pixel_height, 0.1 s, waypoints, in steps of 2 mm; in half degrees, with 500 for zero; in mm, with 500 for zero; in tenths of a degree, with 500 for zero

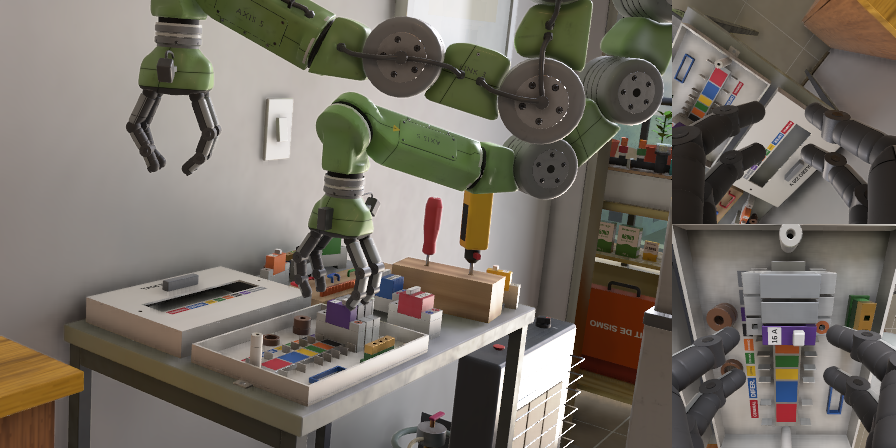R 30 382 1310, 0 100 0, 82 0 -57, 64, tips 19 -40 146, 18 40 146, -18 40 147, -18 -40 146. L -200 185 1187, 1 100 0, -100 1 4, 29, tips 18 23 146, 18 -22 146, -18 -22 146, -18 22 146. Base. Camera 1313, 2 21 98, 100 -8 0

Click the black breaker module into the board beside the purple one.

R329256476505429497501t500500500i500501500m500501500r500499500 L173160564500498500499t500500500i500500500m500500500r500501500 B500500500
